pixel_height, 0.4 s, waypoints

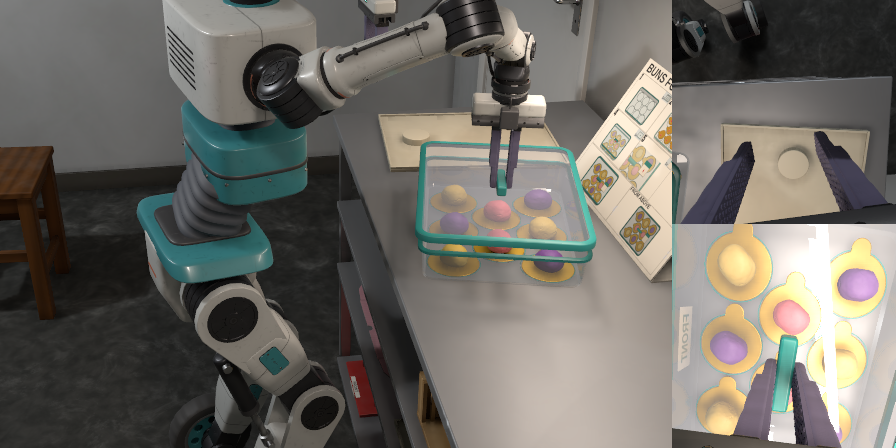R 312 786 1553, 0 100 -1, 99 0 -11, 17. L 86 702 1942, 0 100 0, -24 0 97, 66. Base. Camera 901, 0 49 87, 100 0 0

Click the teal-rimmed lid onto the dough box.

R500185102501500499483 L374066198 B500500500
